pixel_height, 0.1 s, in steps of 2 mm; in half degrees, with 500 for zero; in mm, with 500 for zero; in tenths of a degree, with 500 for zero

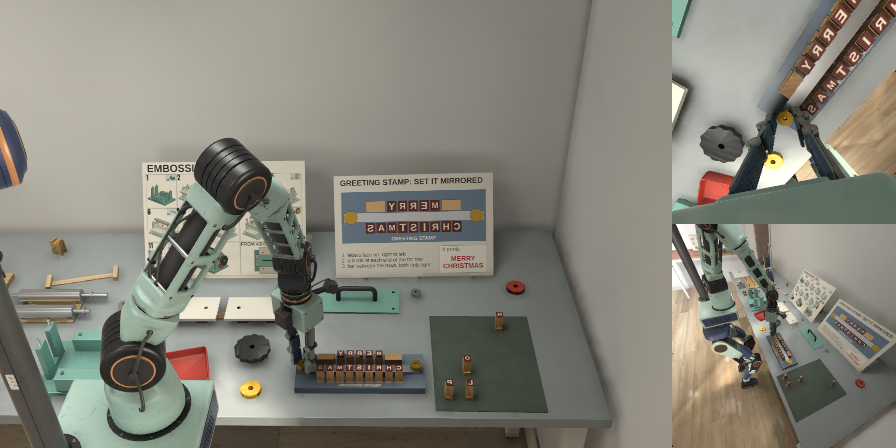R -120 1163 1148, 0 100 0, 73 0 -68, 30. Base. Camera 2015, -2 58 82, 100 4 0

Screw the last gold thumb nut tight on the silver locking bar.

R302358426500501500488
